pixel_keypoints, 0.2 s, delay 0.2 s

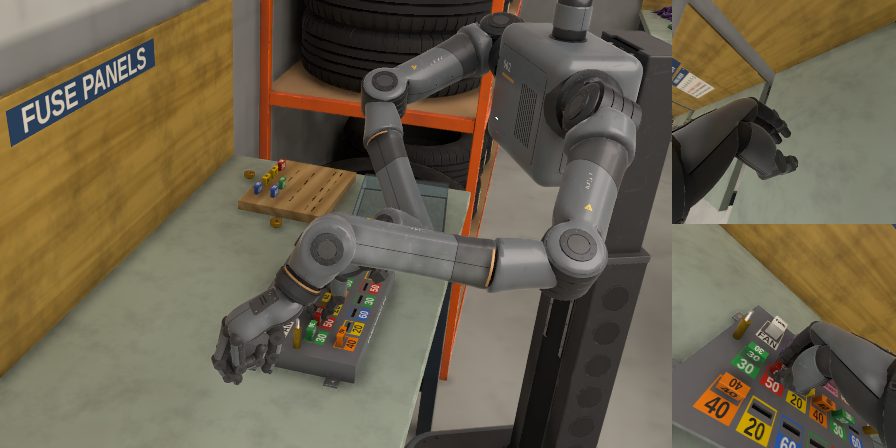R -29 163 1440, -14 86 48, -96 -23 13, 3, tips 17 38 123, 24 58 125, 6 57 124, -14 43 56. L -122 205 1112, -4 89 45, 94 -12 33, 30, tips 17 -24 124, 26 -70 125, 6 -70 124, -13 -40 67. Base. Camera 872, 5 -88 -46

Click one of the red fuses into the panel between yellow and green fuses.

R491559505487642505479638505t506539478i498478490m500480489r500500500 L413608500431709501395719499t500500500i500500500m500500500r500500500 B500500500
